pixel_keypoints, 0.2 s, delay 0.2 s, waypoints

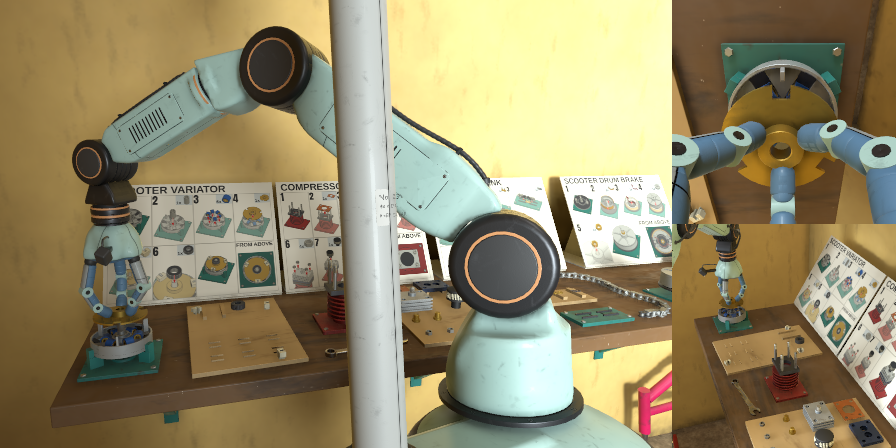R -378 144 826, -1 98 20, -97 -6 24, 26, tips 0 -23 146, 17 10 146, -19 10 146. Base. Camera 411, 1 -98 -20

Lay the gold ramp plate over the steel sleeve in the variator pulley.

R278537503291637506275634501t500512495i486492493m514490493 B499500500
